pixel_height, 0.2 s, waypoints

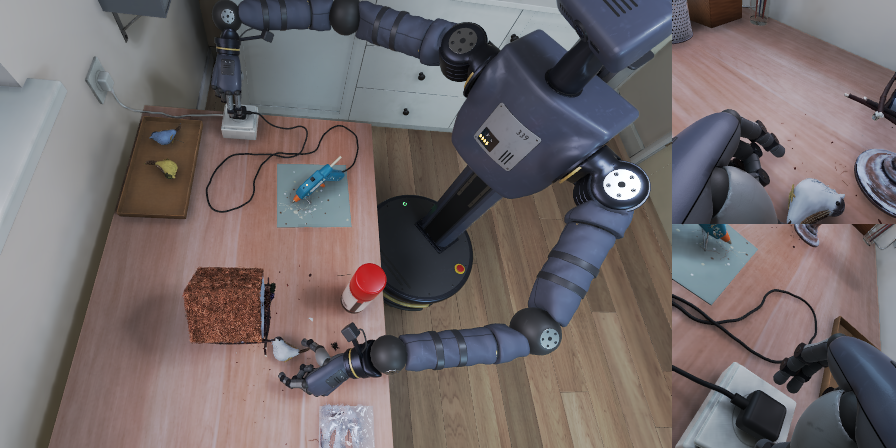R -180 812 742, -1 100 0, 1 0 -100, 51, tips 15 13 124, 24 79 125, 7 79 125, -10 41 58, -22 40 52. L 20 851 57, -59 71 40, 56 0 83, 47, tips 15 -5 125, 15 -89 125, 6 -44 74, -10 -40 66, -21 -39 59. Camera 908, 12 90 42, 99 -13 0

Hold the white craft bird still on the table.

R235097123500500500513t500494500i500507500m500506500r500499504l501499504 L294359057t500500500i500500500m500500500r500500500l500500500
